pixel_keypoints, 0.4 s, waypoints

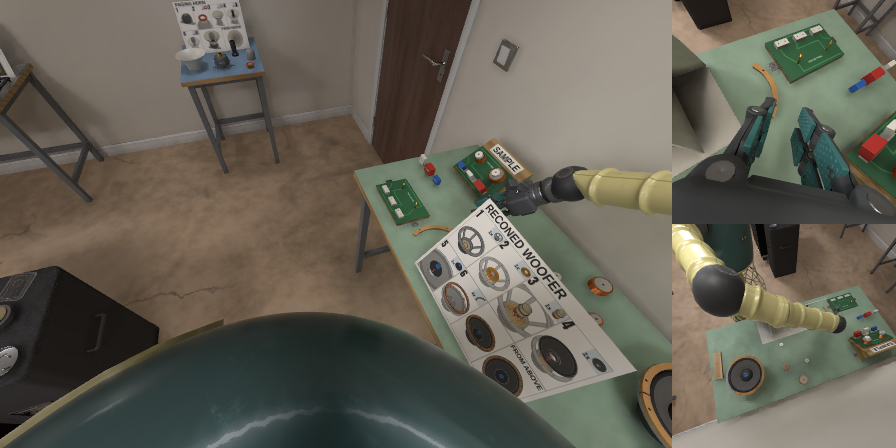R 457 -43 877, -54 24 81, 49 -69 53, 32. Base. Camera 807, 0 -60 -80

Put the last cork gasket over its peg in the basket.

R636452591604488558602471561 B500500500
